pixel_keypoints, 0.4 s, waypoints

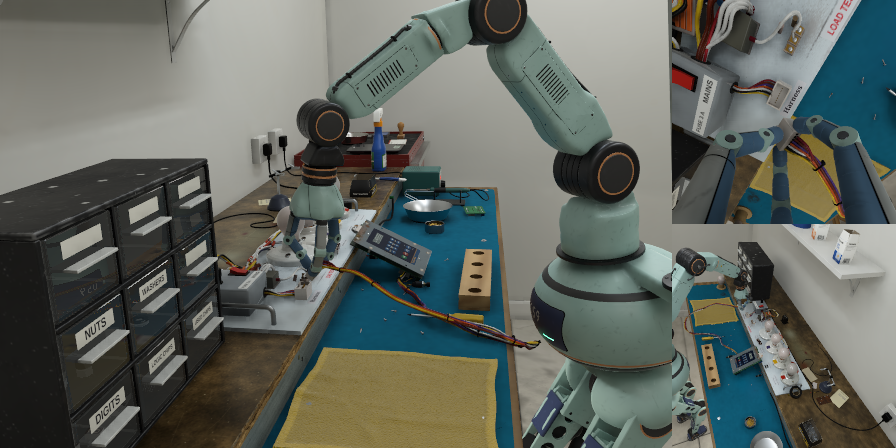R -40 71 1147, -7 96 28, 96 14 -23, 20, tips 0 -10 143, 21 8 147, -20 6 146. Base. Camera 1385, -4 -96 -27

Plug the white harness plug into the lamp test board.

R445456539458552523470547525t500512493i469487482m530488482
